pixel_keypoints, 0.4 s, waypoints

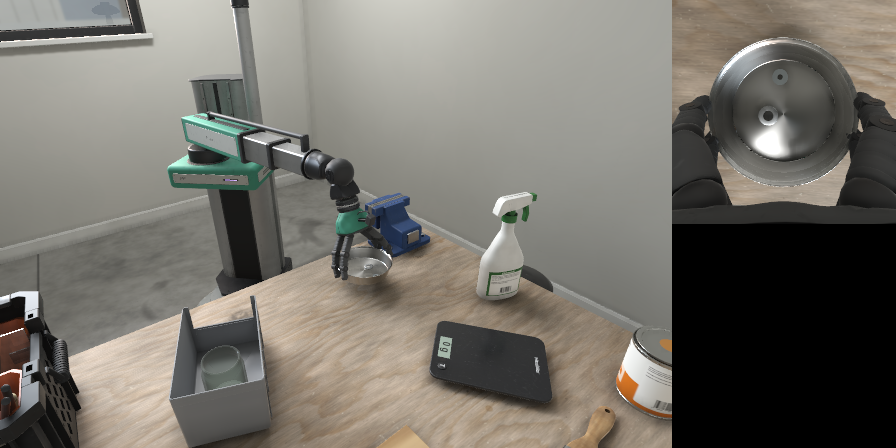R 72 104 1054, 25 95 19, -78 32 -54, 126, tips 19 -80 143, 18 77 144, -18 74 144, -18 -77 143. Camera 642, -5 -89 -46

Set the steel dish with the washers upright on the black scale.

R524499476555551476516580478t499523507i501459508m500468507r501531508
